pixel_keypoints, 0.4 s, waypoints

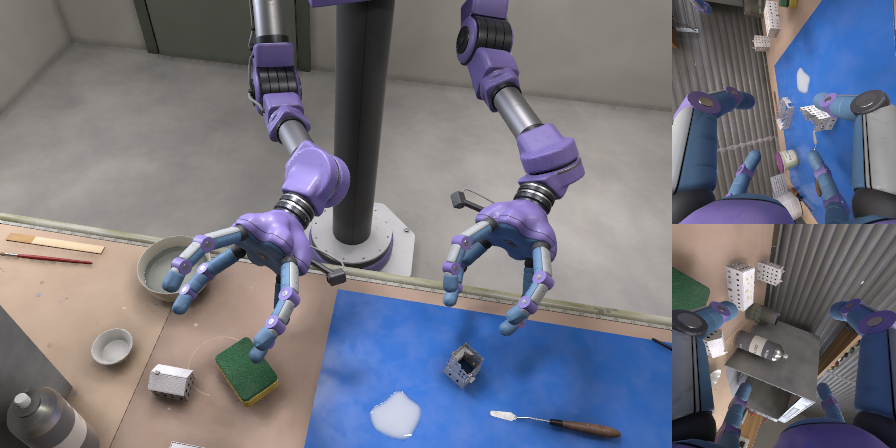R -161 132 728, -49 77 -41, -46 -63 -62, 170, tips 0 -95 179, 95 0 179, 0 95 179, -95 0 179. L 224 124 810, -50 83 -23, -47 -4 88, 116, tips 0 68 179, 68 0 179, 0 -68 179, -68 0 179. Camera 825, 2 -65 -76

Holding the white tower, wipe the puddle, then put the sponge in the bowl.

R451554490456697516350612586t500500500i501500500m500499500r500500500 L676521500615607498676629503t500500500i500500500m500500500r500500500
